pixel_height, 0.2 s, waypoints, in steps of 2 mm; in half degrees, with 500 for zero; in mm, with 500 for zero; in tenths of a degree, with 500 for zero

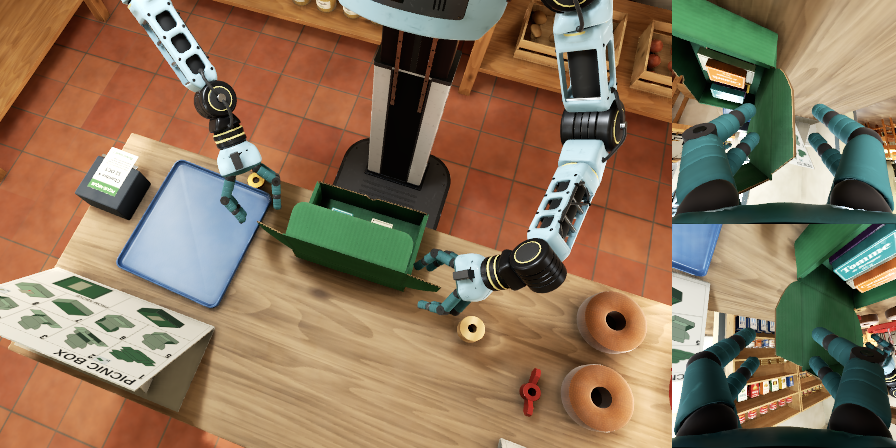R -186 888 364, 30 60 -74, 94 -6 33, 58, tips 18 -37 131, 19 37 131, -19 37 131, -19 -37 131. L 147 915 209, -68 73 3, 5 8 -100, 58, tips 19 37 131, 19 -37 131, -19 -37 131, -19 37 131. Base. Camera 1960, -3 94 35, 100 3 0

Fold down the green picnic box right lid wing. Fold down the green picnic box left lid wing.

R265223525500499500501t500500500i500499500m500500500r500500500 L428284523500500500499t500500500i500500500m500500500r500500500 B500501500
